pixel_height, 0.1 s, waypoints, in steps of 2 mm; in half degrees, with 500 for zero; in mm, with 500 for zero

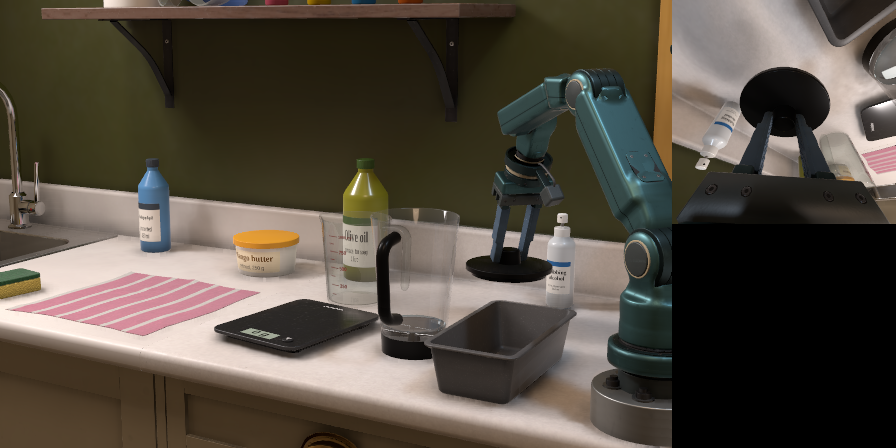R 267 362 1597, -9 93 36, -97 0 -23, 33. Camera 1391, 0 19 98, 100 1 0

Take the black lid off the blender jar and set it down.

R511292481501513500490
